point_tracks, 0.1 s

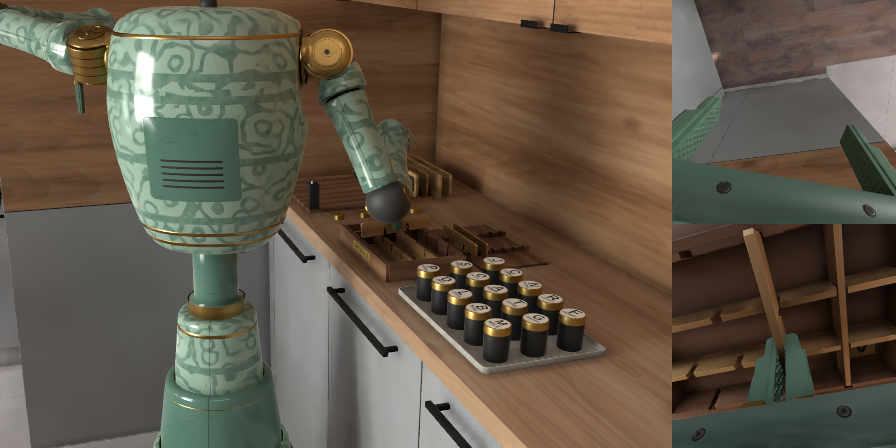R 143 -1 2009, 5 95 31, -31 -28 91, 5. L -600 -298 2167, -1 95 30, -100 -3 6, 110. Base. Camera 674, 1 -95 -30
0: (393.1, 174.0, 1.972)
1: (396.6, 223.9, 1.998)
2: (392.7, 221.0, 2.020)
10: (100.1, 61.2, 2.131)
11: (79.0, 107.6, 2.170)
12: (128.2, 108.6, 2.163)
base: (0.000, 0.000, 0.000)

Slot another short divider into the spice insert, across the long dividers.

0: (393.0, 176.6, 1.974)
1: (396.1, 226.0, 2.002)
2: (393.0, 223.7, 2.020)
10: (100.1, 61.3, 2.131)
11: (79.0, 107.6, 2.171)
12: (128.3, 108.6, 2.163)
